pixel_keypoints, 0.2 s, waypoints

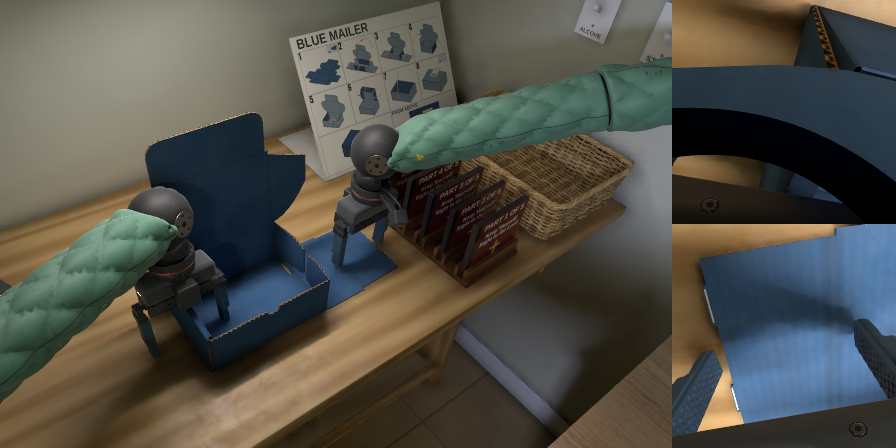R 42 43 1037, -12 77 63, -71 37 -59, 98. L -231 167 883, 5 84 54, 79 -37 49, 110. Base. Camera 751, 7 -74 -67

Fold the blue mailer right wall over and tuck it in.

R532458502543516501498554502 L340572517392638512314694507 B500500500
